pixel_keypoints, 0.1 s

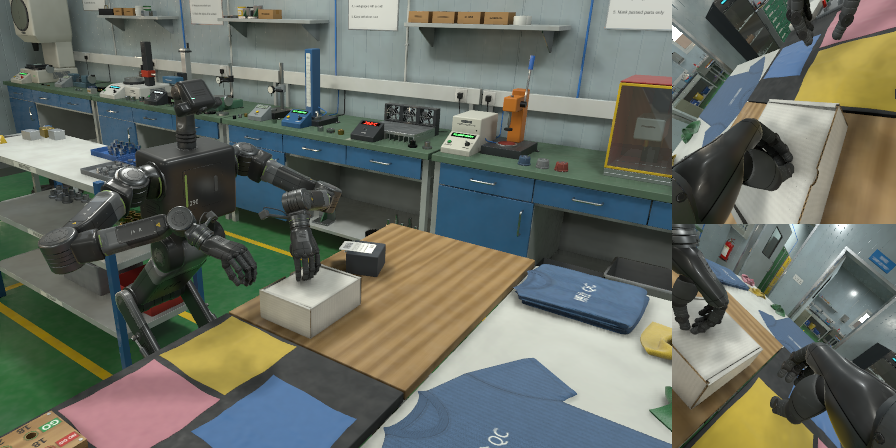R -242 146 1471, 32 92 23, 88 -21 -42, 30, tips 15 25 124, 21 69 125, 4 69 126, -13 70 121, -28 72 109. L -107 153 1642, -1 93 37, -25 -36 90, 1, tips 15 -39 124, 21 -54 125, 4 -55 125, -12 -57 122, -28 -58 109. Base. Camera 1659, 1 -93 -36

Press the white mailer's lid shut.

R391519500399584501416579499t500500501i500500500l500500500 L462517501461569505464578495t500513501i501487502m500489502r500492500l500492500 B500500500
